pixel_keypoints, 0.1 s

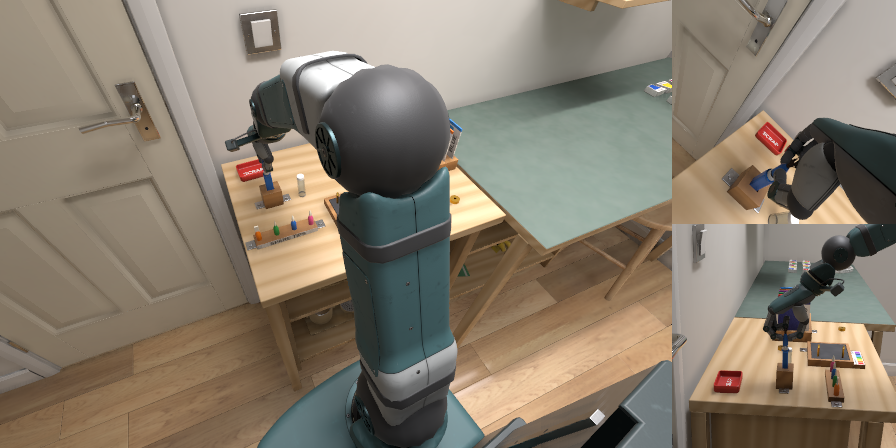R -166 -136 771, 0 66 75, -43 -68 60, 2, tips 18 33 107, 19 56 107, 7 44 65. Camera 1423, 0 -66 -75

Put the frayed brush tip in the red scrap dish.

R420340490429412494427406489t501509495i501494497m500501498
